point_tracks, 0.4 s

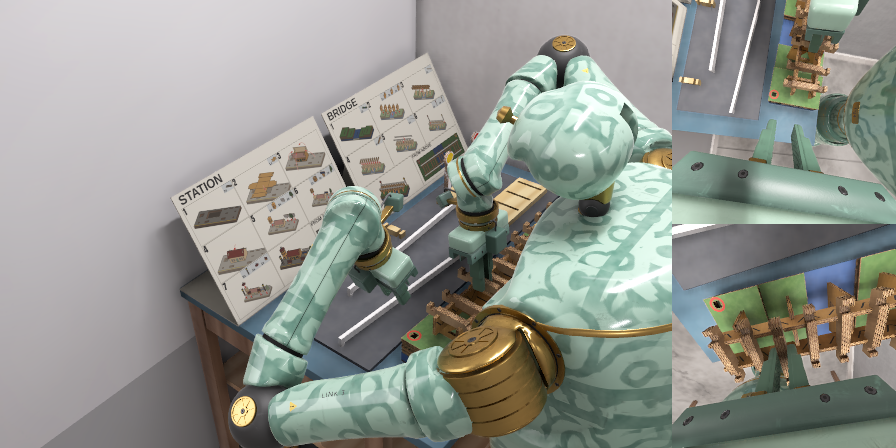R 256 99 1342, 16 85 50, 68 -46 57, 11. L 94 107 1214, 34 55 76, 70 40 -60, 22. Base. Camera 1037, -5 -81 -59
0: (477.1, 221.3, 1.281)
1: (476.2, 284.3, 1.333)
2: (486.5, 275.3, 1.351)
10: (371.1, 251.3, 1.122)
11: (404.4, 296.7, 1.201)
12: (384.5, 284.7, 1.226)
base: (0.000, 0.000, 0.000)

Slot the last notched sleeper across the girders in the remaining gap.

0: (477.2, 223.1, 1.283)
1: (476.6, 285.5, 1.336)
2: (485.8, 277.4, 1.352)
10: (371.1, 251.4, 1.122)
11: (404.4, 296.8, 1.201)
12: (384.5, 284.7, 1.226)
